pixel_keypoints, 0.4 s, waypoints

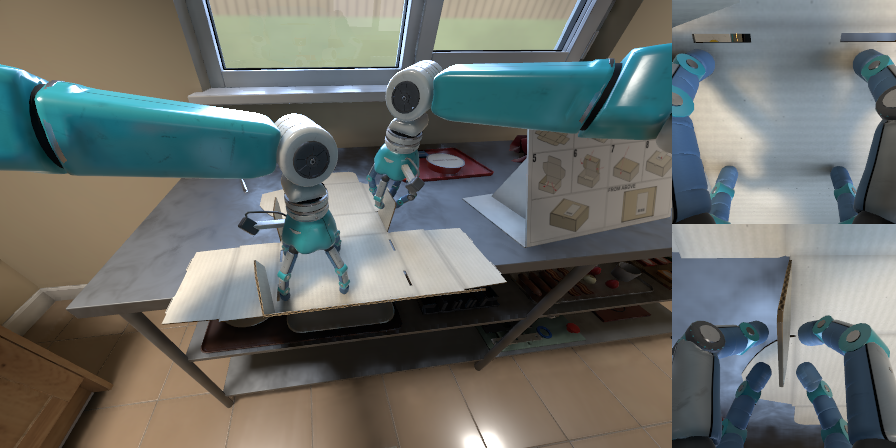R 112 -57 493, -3 66 75, -79 -47 39, 34, tips 0 -24 123, 23 0 122, 0 23 123, -23 0 123. L -40 79 399, 0 78 63, -79 -38 48, 119, tips 0 66 123, 66 0 123, 0 -66 123, -66 0 123. Base. Head -7 39. Camera 325, 0 -78 -63

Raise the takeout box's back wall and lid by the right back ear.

R562386499556466505541455495t500507500i494500501m500492501r508500501 L471496529452550514503599538t500498501i492500502m500506502r503500501 B500500499 E498499
